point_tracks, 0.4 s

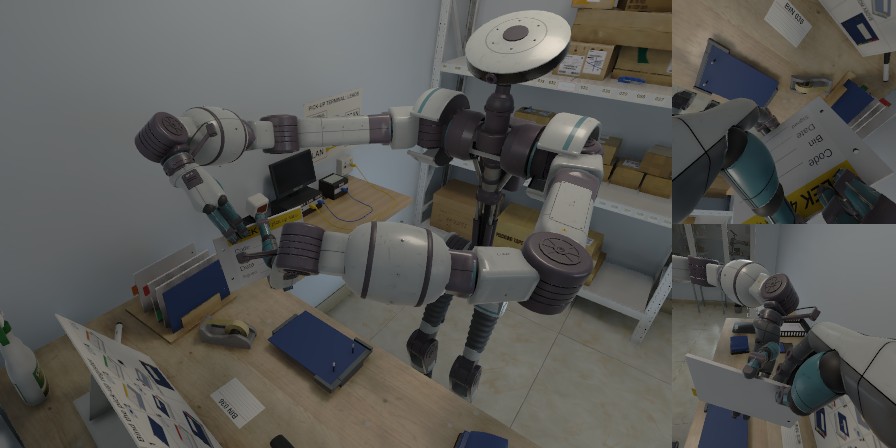R -220 16 912, 39 74 55, 40 40 -82, 0, tips 21 49 153, 34 68 154, 10 70 153. L -159 57 969, -42 -42 81, -12 -85 -51, 119, tips 22 24 145, 30 -140 148, 6 -139 150. Base. Camera 916, 1 -85 -52
0: (204.0, 187.1, 0.847)
1: (233.7, 228.6, 0.920)
2: (235.6, 232.3, 0.904)
3: (0.021, 0.049, 0.153)
4: (0.034, 0.068, 0.154)
5: (0.010, 0.070, 0.153)
10: (282.8, 274.4, 0.872)
11: (260.1, 222.1, 0.934)
12: (272.3, 271.4, 1.004)
13: (0.022, 0.024, 0.145)
14: (0.030, -0.140, 0.148)
15: (0.006, -0.139, 0.150)
base: (0.000, 0.000, 0.000)

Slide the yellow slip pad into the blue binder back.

0: (204.2, 186.9, 0.846)
1: (233.6, 227.7, 0.923)
2: (236.2, 232.8, 0.901)
3: (0.021, 0.044, 0.153)
4: (0.034, 0.073, 0.155)
5: (0.010, 0.075, 0.154)
10: (282.7, 274.2, 0.872)
11: (260.0, 221.9, 0.934)
12: (272.3, 271.2, 1.004)
13: (0.021, 0.014, 0.148)
14: (0.030, -0.125, 0.153)
15: (0.006, -0.132, 0.152)
